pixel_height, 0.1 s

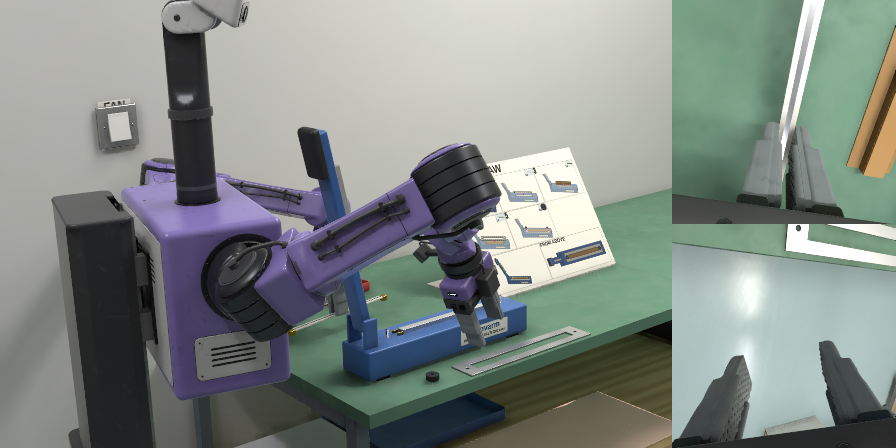R 218 597 1597, 30 91 29, 55 -41 72, 56. L -27 686 1970, 7 100 4, 59 -1 -80, 11. Base. Camera 736, -1 25 97, 100 5 0

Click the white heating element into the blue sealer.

R484324138500500500500 L366301069503501493489 B500500500
